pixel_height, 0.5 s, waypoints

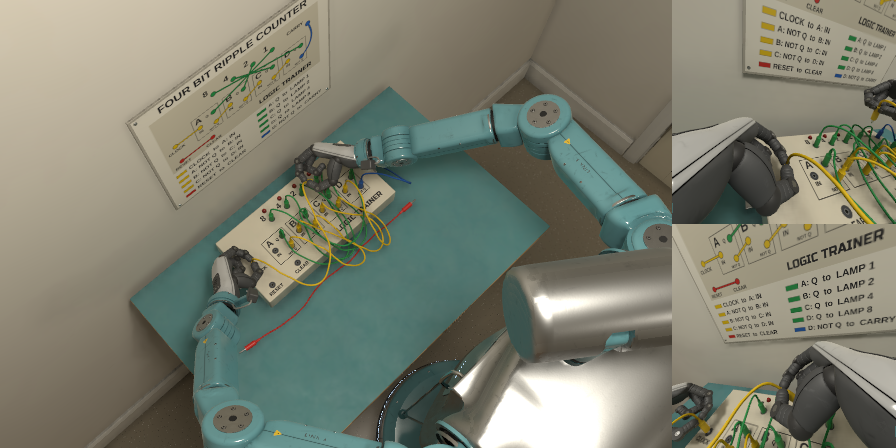R -69 1237 591, -60 58 -56, -68 0 73, 0, tips 18 38 105, 20 53 107, 6 45 63. L -174 1309 446, 58 64 50, 69 -5 -73, 0, tips 19 -37 106, 20 -53 109, 7 -45 63. Base. Camera 1387, 0 93 38, 100 0 0

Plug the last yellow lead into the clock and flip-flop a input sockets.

R303184150t501504498i500495497m500500500 L253261081481501524506t499505500i497491499m500502510 B500500500
